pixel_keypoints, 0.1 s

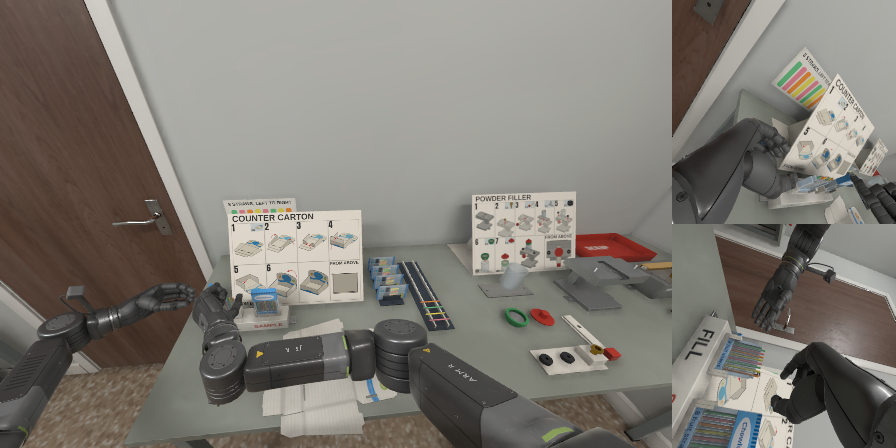R -268 180 566, 9 -25 96, -96 -28 2, 15, tips 15 25 124, 15 68 125, 7 43 74, -10 41 66, -22 39 60. L -413 204 617, 98 10 19, 13 41 -90, 30, tips 15 -24 125, 21 -69 126, 4 -69 125, -12 -70 122, -27 -72 109. Base. Camera 1439, 1 -84 -54

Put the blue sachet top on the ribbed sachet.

R368637497411601493397590500t500499500i500501500m500500500r500500499l500500500 L301606501347616507354600495t500500500i500501500m500500500r500500500l500501500 B500500500
